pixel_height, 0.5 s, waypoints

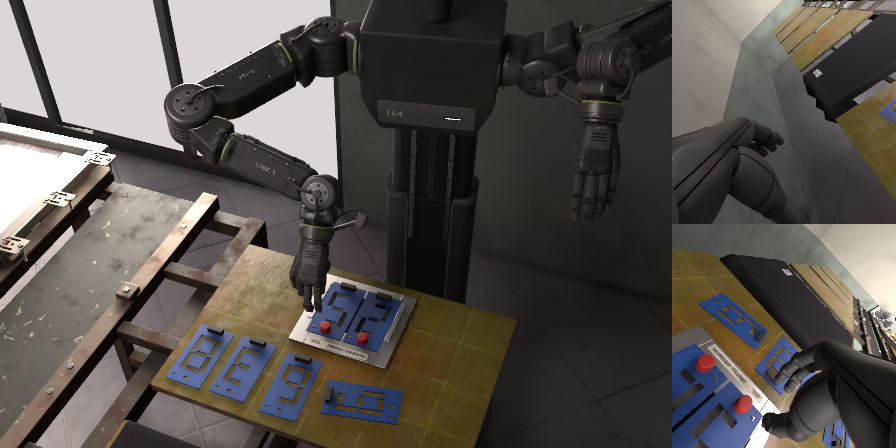R -74 1126 1017, 0 100 -1, -26 -1 -97, 31, tips 13 18 104, 20 62 105, 5 61 105, -8 35 52, -18 33 47. L 348 827 950, 0 100 0, 22 0 98, 81, tips 13 10 103, 18 -89 104, 3 -90 105, -11 -90 102, -24 -88 86. Base. Camera 1221, -2 68 73, 100 4 0

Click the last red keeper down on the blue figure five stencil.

R302263155501500500501t500500500i500500499m500500500r500499504l500500503 L578192394500500500500 B500500500
